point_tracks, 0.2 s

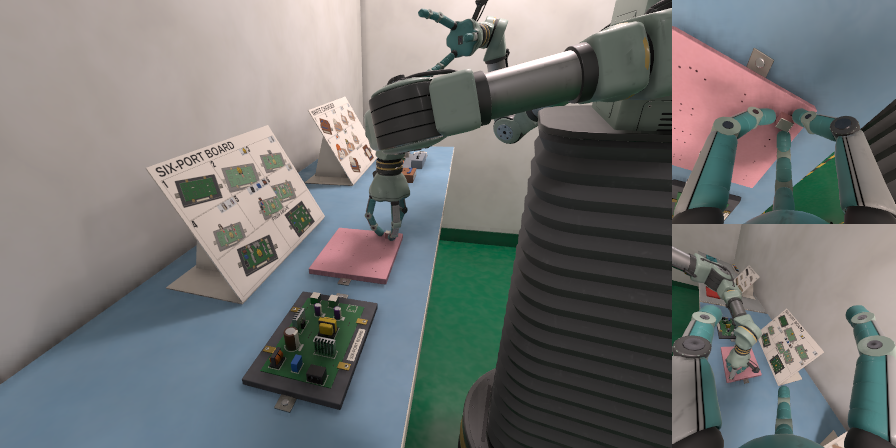R 250 -442 871, -78 37 -51, -61 -24 75, 142, tips 0 -82 147, 71 41 147, -71 41 147. L 129 18 869, 5 91 42, 75 -31 58, 24, tips 0 20 146, 17 -10 147, -17 -10 147. Base. Camera 420, -6 -91 -42
0: (466.2, 37.1, 0.932)
1: (466.9, 36.9, 0.810)
2: (411.7, 46.3, 0.932)
3: (0.000, -0.082, 0.147)
4: (0.071, 0.041, 0.147)
5: (-0.071, 0.041, 0.147)
10: (388.3, 183.3, 0.818)
11: (393.7, 227.3, 0.881)
12: (381.8, 233.2, 0.856)
13: (0.000, 0.020, 0.146)
14: (0.017, -0.010, 0.147)
15: (-0.017, -0.010, 0.147)
base: (0.000, 0.000, 0.000)

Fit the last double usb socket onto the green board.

0: (466.1, 37.0, 0.932)
1: (466.8, 37.0, 0.810)
2: (411.6, 46.3, 0.932)
10: (388.2, 183.2, 0.819)
11: (392.3, 228.0, 0.879)
12: (383.2, 232.4, 0.859)
13: (0.000, 0.015, 0.147)
14: (0.013, -0.008, 0.147)
15: (-0.013, -0.007, 0.147)
